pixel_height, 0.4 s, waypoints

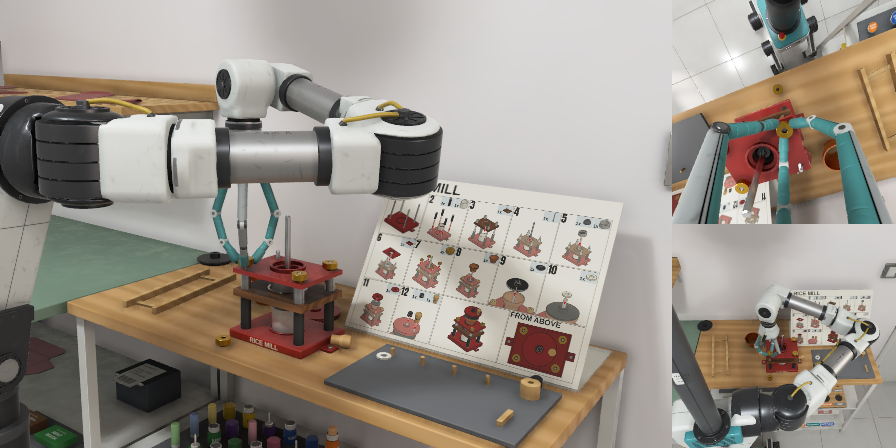R -147 330 1163, 0 100 0, -7 0 100, 19, tips 0 -14 198, 13 7 198, -16 9 199. Base. Camera 471, 1 22 97, 100 -2 0

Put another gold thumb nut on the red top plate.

R244258141500556497485t500510497i480493492m522490491 B500500500
